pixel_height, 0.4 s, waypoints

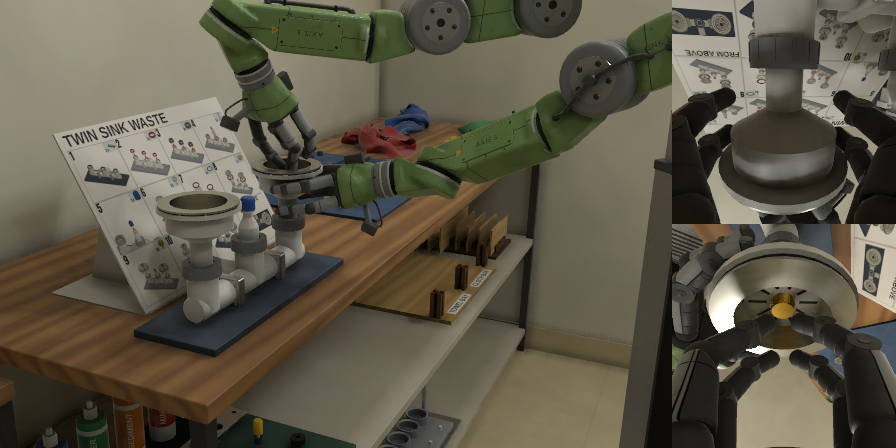R -71 290 1272, 33 88 33, -70 0 72, 12, tips 18 -14 146, 18 14 146, -18 12 145, -18 -12 145. L -72 347 1260, -94 21 28, -29 0 -96, 82, tips 18 49 147, 18 -49 147, -18 -52 146, -18 52 146. Base. Camera 492, 0 31 95, 100 0 0

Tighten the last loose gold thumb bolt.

R288153207500429500501t500501501i500499500m500501501r500500501 L291191145500500500501t500500500i500500499m500542493r500458493 B500500500
